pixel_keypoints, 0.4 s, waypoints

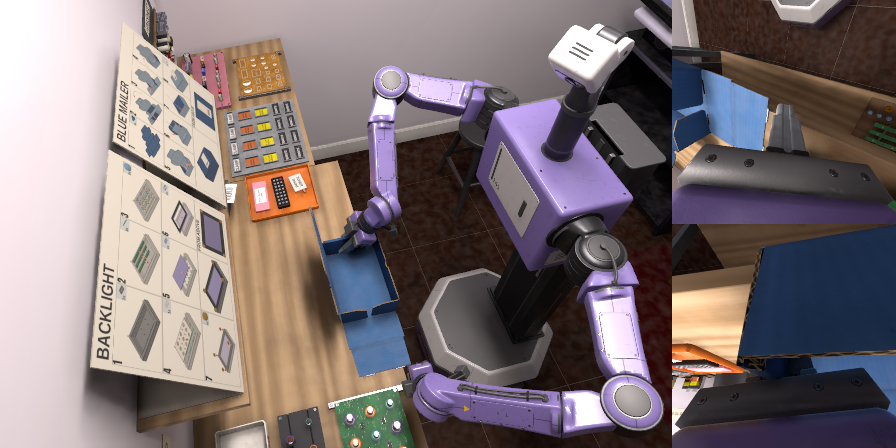R 22 66 1370, -51 52 68, 23 85 -47, 18. L 194 378 1137, -5 13 99, 21 97 -12, 0. Base. Camera 1184, -6 -57 -82

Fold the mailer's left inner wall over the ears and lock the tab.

R530504505505527503507539506 L583729544574720540572709540 B500500500
